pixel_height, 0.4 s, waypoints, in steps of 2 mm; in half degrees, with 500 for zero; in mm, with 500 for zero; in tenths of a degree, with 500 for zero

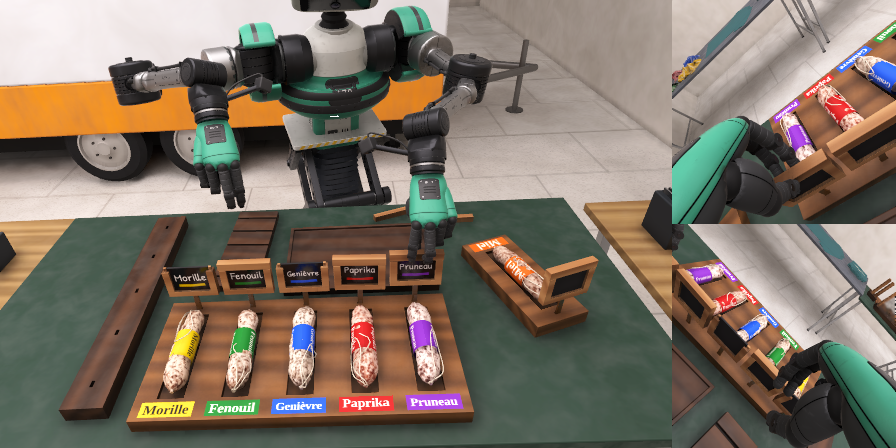R -209 436 727, 0 100 0, 24 0 -97, 24, tips 15 27 124, 23 67 126, 6 66 125, -10 40 66, -22 39 60. L 120 517 642, -1 100 -3, 2 3 100, 7, tips 16 -35 124, 27 -57 126, 3 -58 125, -10 -43 56, -22 -42 51. Base. Camera 1485, -3 57 82, 100 5 0

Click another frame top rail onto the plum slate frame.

R234195524499500500501t500500500i500500500m500500500r500500500l500500500 L418254481493499502493t502477490i495511496m501510495r500500500l500500500 B500500500
